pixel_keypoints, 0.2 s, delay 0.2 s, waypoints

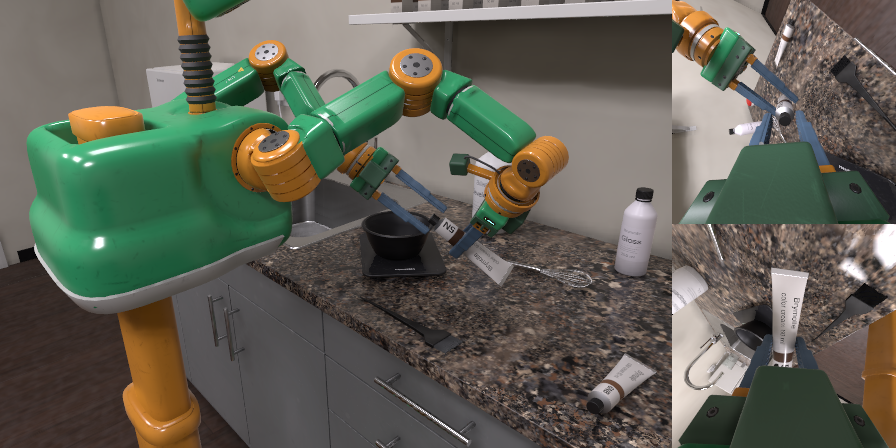R 209 30 845, -22 48 85, -55 66 -51, 34. L 157 -12 847, 78 62 -4, -60 77 22, 34. Camera 493, -4 -93 -37

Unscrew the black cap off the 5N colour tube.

R660469501631510499618540502 L537423501585505500602473502
